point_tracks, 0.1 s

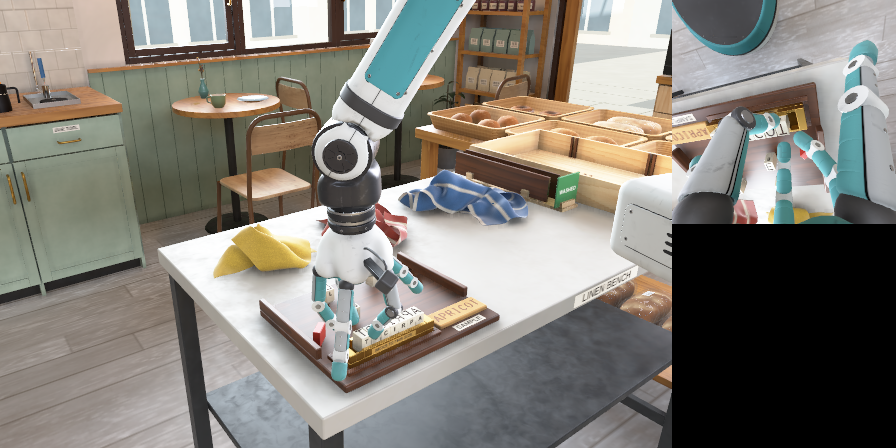R 32 136 767, 8 90 42, -84 -17 52, 27, tips 0 -22 147, 102 -33 138, 12 16 146, -13 18 147, -107 -34 135. Base. Camera 489, -2 -92 -39
0: (352.6, 244.7, 0.717)
1: (373.4, 327.7, 0.755)
2: (343.6, 318.5, 0.780)
3: (0.000, -0.022, 0.147)
4: (0.102, -0.033, 0.138)
5: (0.012, 0.016, 0.146)
6: (-0.013, 0.018, 0.147)
7: (-0.107, -0.034, 0.135)
base: (0.000, 0.000, 0.000)

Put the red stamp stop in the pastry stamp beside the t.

0: (345.5, 235.3, 0.722)
1: (363.4, 317.7, 0.762)
2: (336.7, 310.6, 0.781)
3: (0.000, -0.017, 0.147)
4: (0.113, -0.036, 0.129)
5: (0.010, 0.014, 0.147)
6: (-0.010, 0.014, 0.147)
7: (-0.113, -0.036, 0.129)
